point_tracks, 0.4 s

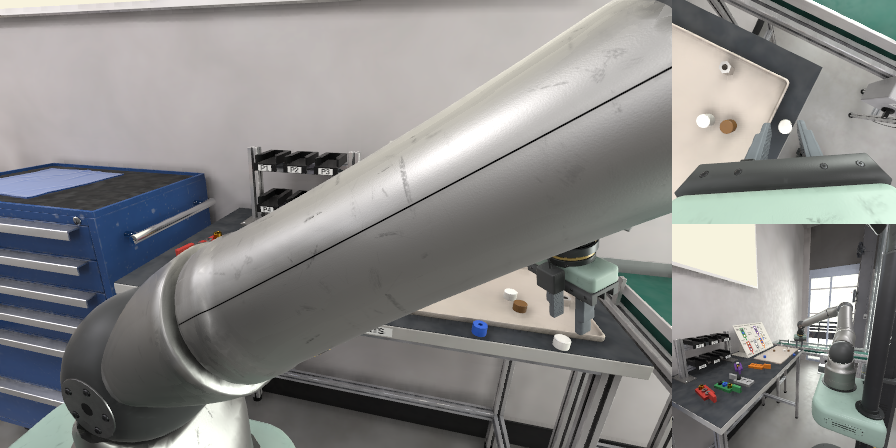R 373 149 560, 28 86 42, 30 34 -89, 36. Base. Camera 385, 1 -94 -35
0: (567.9, 254.0, 0.510)
1: (553.2, 306.4, 0.585)
2: (584.7, 326.6, 0.535)
base: (0.000, 0.000, 0.000)

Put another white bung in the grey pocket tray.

0: (565.0, 263.9, 0.515)
1: (550.9, 314.5, 0.591)
2: (581.9, 335.3, 0.540)
